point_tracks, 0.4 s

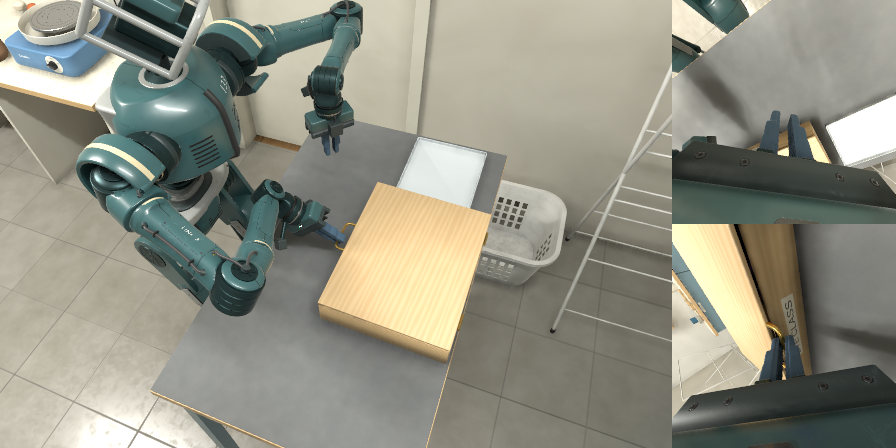R 6 34 1247, 77 47 43, -59 26 77, 6. L -12 -193 1298, 4 61 79, 91 -35 23, 13. Base. Camera 1091, -5 -61 -79
0: (298.1, 213.7, 1.196)
1: (340.5, 235.8, 1.237)
2: (334.3, 238.3, 1.257)
10: (328.0, 110.6, 1.203)
11: (336.1, 145.4, 1.302)
12: (324.5, 149.5, 1.294)
base: (0.000, 0.000, 0.000)

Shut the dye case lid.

0: (297.6, 214.6, 1.200)
1: (339.8, 236.9, 1.242)
2: (333.3, 239.4, 1.262)
10: (327.8, 110.6, 1.203)
11: (336.0, 145.4, 1.301)
12: (324.3, 149.5, 1.294)
